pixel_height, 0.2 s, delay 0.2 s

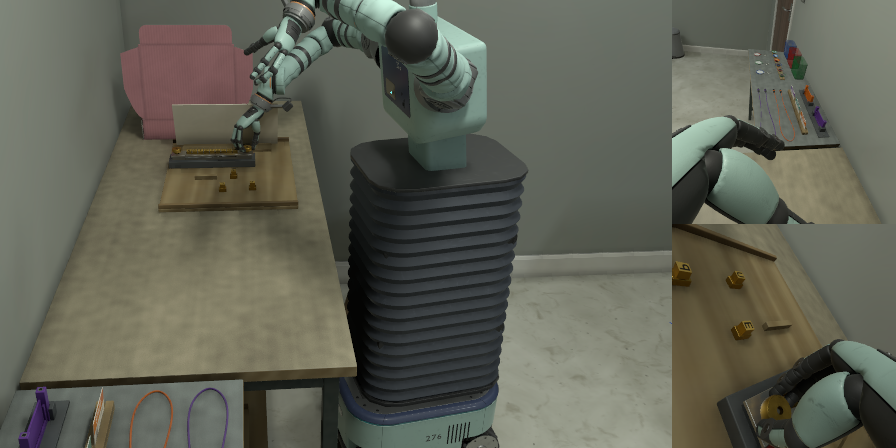R -229 800 2006, 1 100 0, -85 1 -53, 18, tips 12 24 104, 18 55 106, 3 56 106. L -151 402 1439, -78 63 -4, -24 -24 94, 81, tips 13 10 103, 18 -89 104, 3 -89 105. Base. Camera 860, 1 46 89, 100 -2 0

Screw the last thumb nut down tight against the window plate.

R246146059501600501485t502509497i500496498m500495498 L251063458 B500500500
